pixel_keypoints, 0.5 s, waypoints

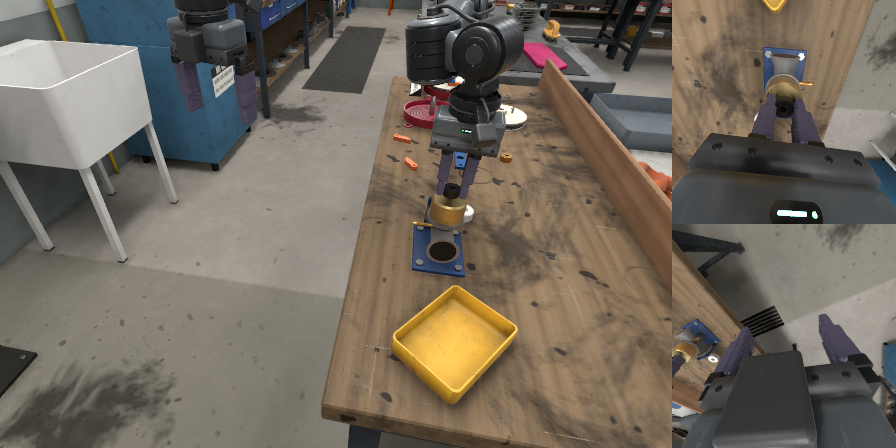R -178 -179 588, -1 78 63, -90 -28 33, 94. L 188 -60 617, -2 78 63, -95 -20 22, 25. Base. Camera 483, 1 -78 -63

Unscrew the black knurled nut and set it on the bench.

R369197500 L641322482616430480628434489 B500500500
